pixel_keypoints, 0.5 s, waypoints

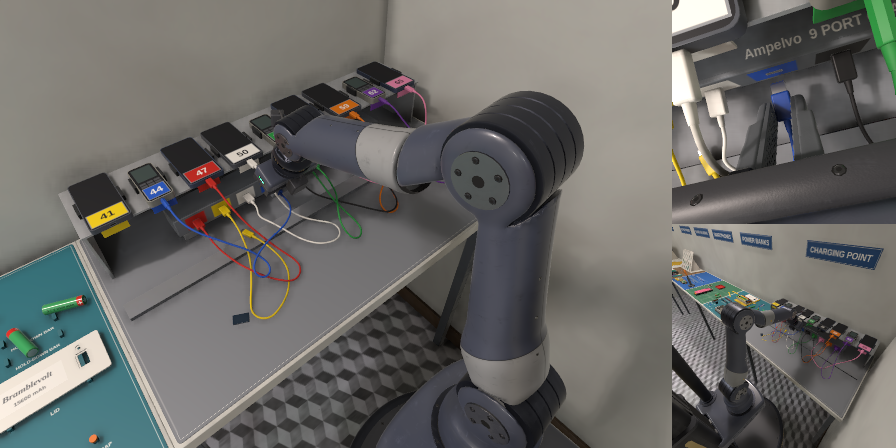R -119 -73 813, -30 30 91, 77 -49 41, 15. Base. Camera 597, -2 -68 -73

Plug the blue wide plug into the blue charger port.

R451407505436449508445441501 B500500500
